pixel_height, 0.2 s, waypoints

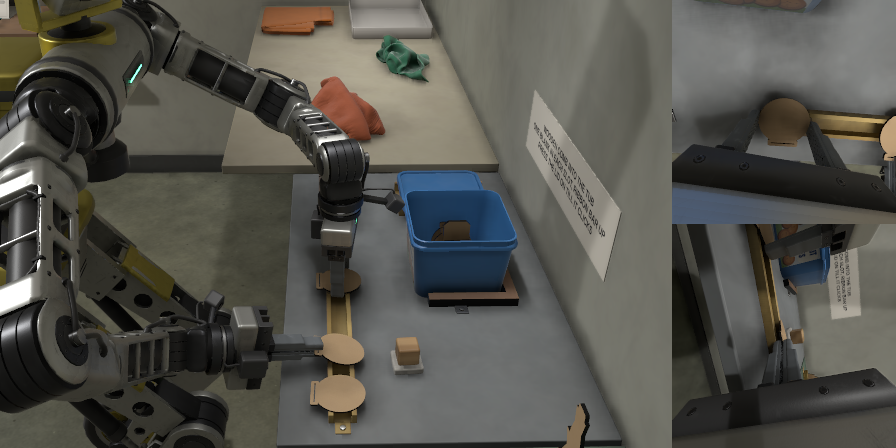R -31 684 768, 93 22 28, 21 -97 7, 1. L 9 686 942, 0 100 0, -12 0 -99, 67. Base. Camera 716, 0 53 85, 100 0 0

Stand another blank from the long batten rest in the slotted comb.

R312346032500500500499 L334275029500509500495 B500500500
